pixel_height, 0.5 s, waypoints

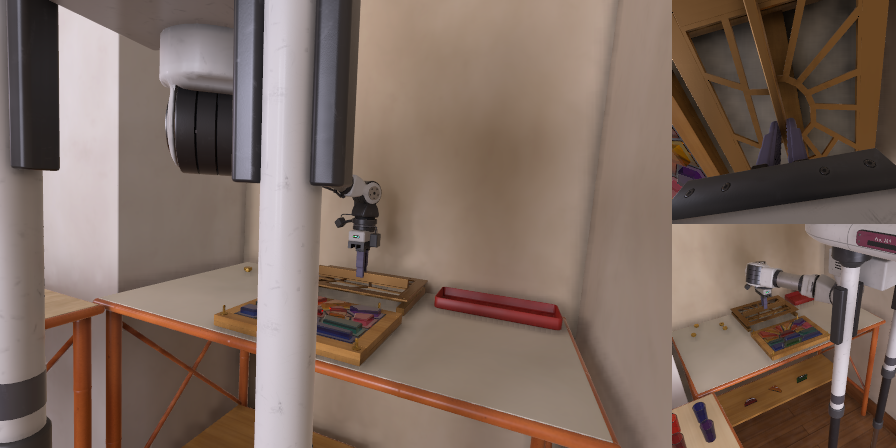R 86 233 1034, 1 100 0, 42 0 91, 10. Base. Camera 297, 1 10 100, 100 -6 0

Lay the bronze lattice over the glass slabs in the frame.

R344266092500501500491 B500500500
